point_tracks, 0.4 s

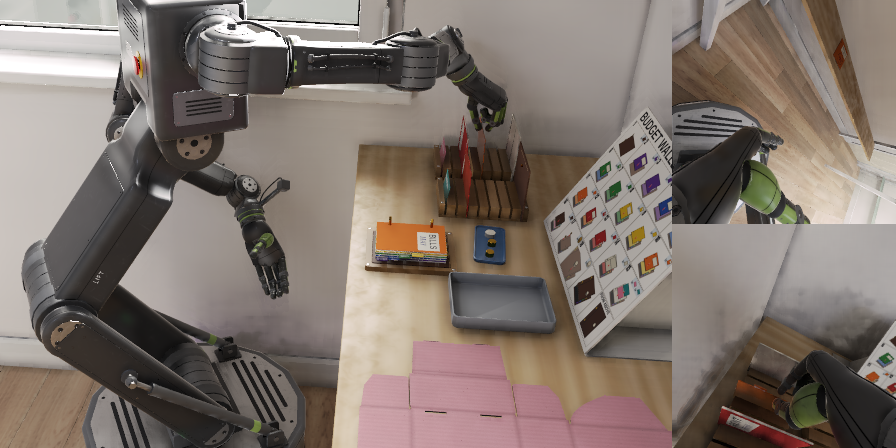R 325 -216 1810, -1 76 65, 99 11 -11, 0, tips 15 37 124, 16 57 125, 7 44 74, -10 40 66, -21 39 60. L -146 106 1794, 1 57 -82, -51 -70 -50, 96, tips 15 12 123, 21 -106 124, 4 -106 125, -13 -107 122, -28 -104 102. Base. Camera 1616, 3 -86 -51
0: (490.3, 77.3, 1.731)
1: (478.3, 124.5, 1.811)
2: (487.4, 125.4, 1.809)
3: (0.015, 0.037, 0.124)
4: (0.016, 0.057, 0.125)
5: (0.007, 0.044, 0.074)
6: (-0.010, 0.040, 0.066)
7: (-0.021, 0.039, 0.060)
10: (270.8, 238.9, 1.893)
11: (253.1, 253.2, 1.766)
12: (282.4, 288.9, 1.823)
13: (0.015, 0.012, 0.123)
14: (0.021, -0.106, 0.124)
15: (0.004, -0.106, 0.125)
16: (-0.013, -0.107, 0.122)
17: (-0.028, -0.104, 0.102)
base: (0.000, 0.000, 0.000)

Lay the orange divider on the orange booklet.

0: (490.8, 81.2, 1.736)
1: (478.7, 128.1, 1.815)
2: (487.9, 129.0, 1.813)
4: (0.016, 0.058, 0.125)
10: (270.8, 238.8, 1.893)
11: (253.1, 253.2, 1.766)
12: (282.4, 288.8, 1.824)
